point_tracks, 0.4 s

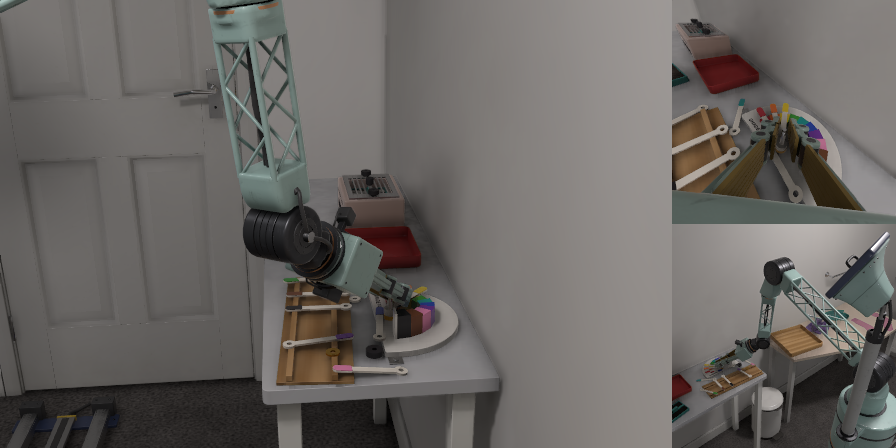R 105 122 1369, 54 32 78, 76 21 -61, 18. Base. Camera 649, -2 -94 -35
0: (359.6, 273.2, 1.275)
1: (385.7, 289.1, 1.380)
2: (402.9, 294.6, 1.357)
base: (0.000, 0.000, 0.000)

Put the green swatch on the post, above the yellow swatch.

0: (350.6, 264.9, 1.250)
1: (377.9, 281.7, 1.355)
2: (395.3, 287.2, 1.332)
